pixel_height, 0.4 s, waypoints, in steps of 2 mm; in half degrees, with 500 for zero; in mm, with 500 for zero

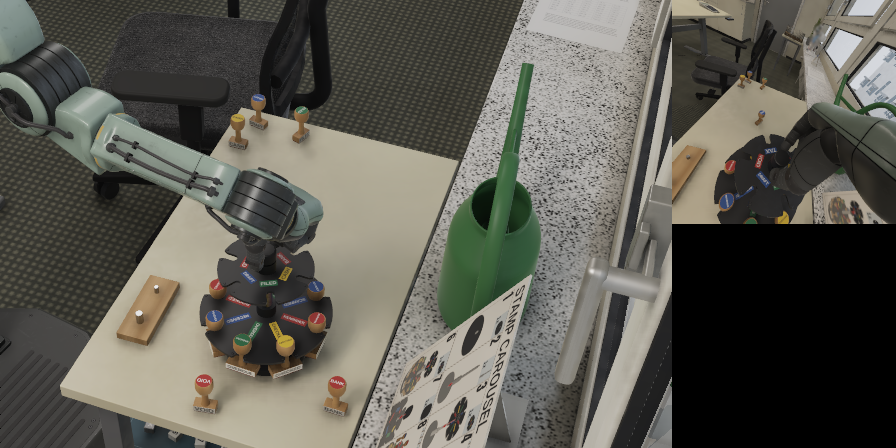R -51 1095 1060, -18 98 10, 49 0 87, 19, tips 19 30 149, 20 83 150, 8 52 89, -13 49 80. Camera 2032, 3 70 71, 100 -4 0

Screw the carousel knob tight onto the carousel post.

R266249468500501500493t500506500i500495500m500500500r500500499
